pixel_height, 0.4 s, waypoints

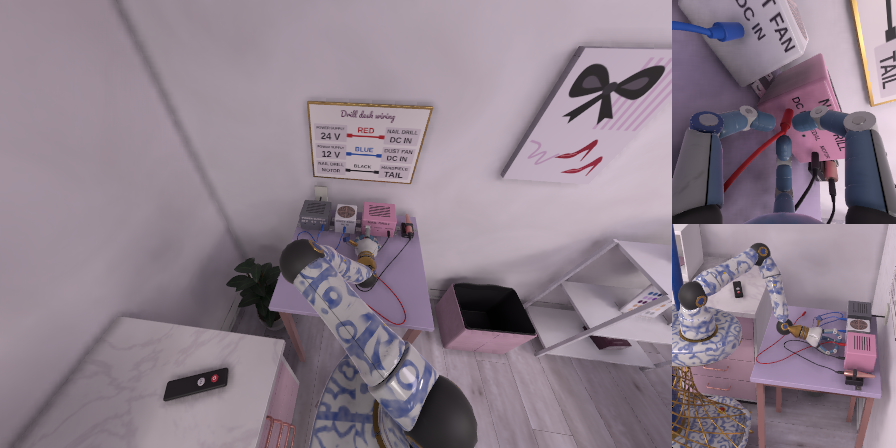R 130 706 629, 13 24 96, 87 -50 0, 21, tips 0 -19 132, 16 9 132, -16 9 132. Base. Head 4 46. Camera 744, 0 72 70, 100 0 0

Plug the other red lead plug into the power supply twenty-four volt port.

R365235048499498500510t500494500i505503500m494504500 B500500500
